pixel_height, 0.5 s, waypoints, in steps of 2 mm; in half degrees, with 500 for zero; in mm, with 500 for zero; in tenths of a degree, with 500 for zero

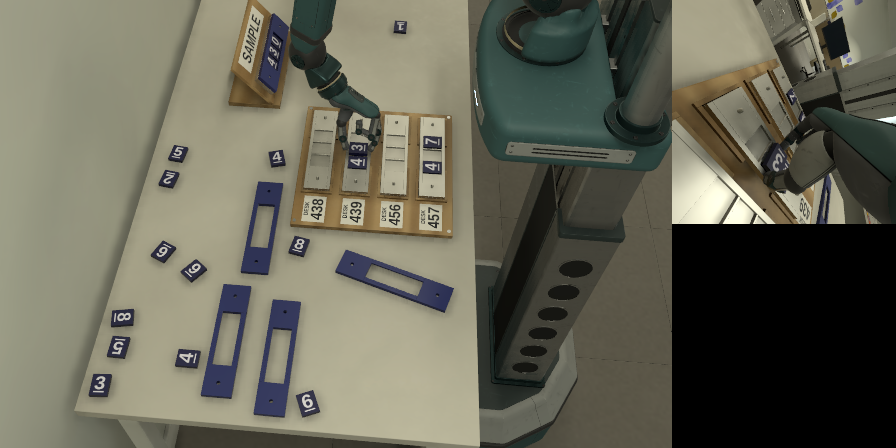R 54 1170 1044, -3 93 -37, 100 0 -8, 25, tips 15 18 124, 15 72 125, 7 44 64. Base. Camera 1989, 0 81 58, 100 0 0

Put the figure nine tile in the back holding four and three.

R345141428489463524518t500489500i500515500m499499510 B500500500
